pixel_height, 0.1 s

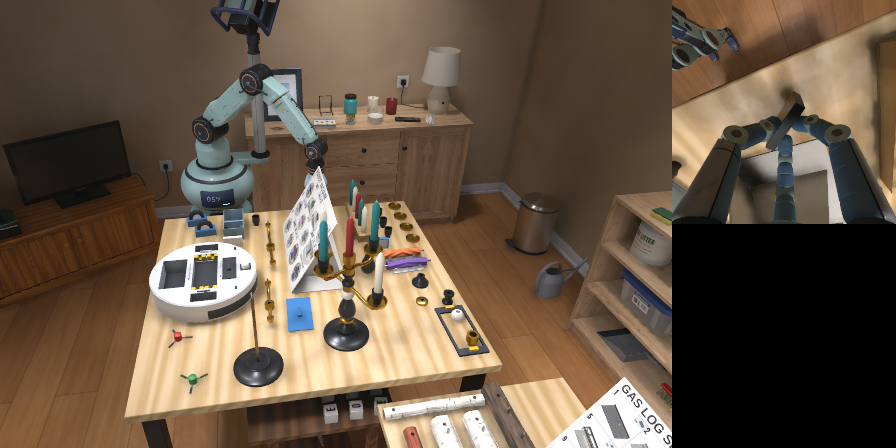R -66 1027 1773, -1 100 0, 75 1 -66, 16, tips 0 -13 149, 14 10 148, -14 10 148. Base. Camera 1080, 1 53 85, 100 -2 0

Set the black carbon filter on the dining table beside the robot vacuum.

R315197088500501500485t500517491i494488495m505488495 B500500500
